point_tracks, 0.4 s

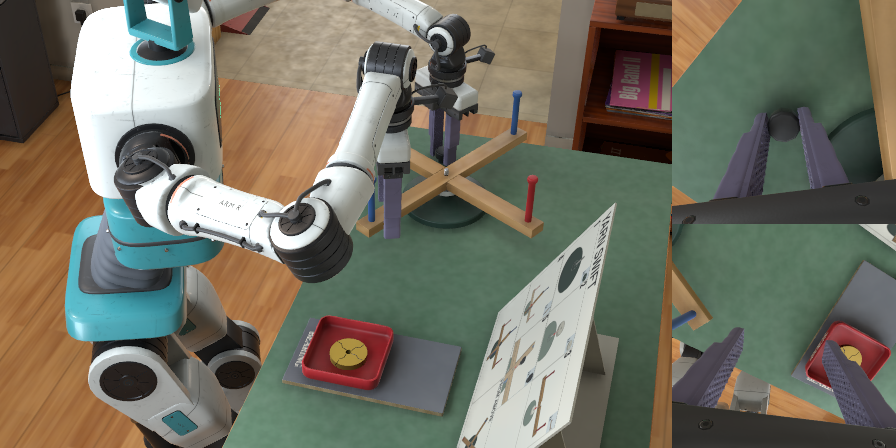R 82 -19 1589, 3 77 63, 6 63 -77, 80. L 208 -137 2002, 3 77 64, 58 51 -64, 30. Base. Camera 1183, -3 -77 -63
0: (388.4, 146.9, 1.513)
1: (384.8, 191.0, 1.628)
2: (391.4, 231.5, 1.550)
10: (444.6, 100.0, 1.926)
11: (450.3, 158.3, 1.986)
12: (433.8, 146.5, 2.018)
base: (0.000, 0.000, 0.000)

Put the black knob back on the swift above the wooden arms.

10: (445.4, 86.9, 1.905)
11: (449.7, 144.9, 1.969)
12: (435.9, 135.8, 1.993)
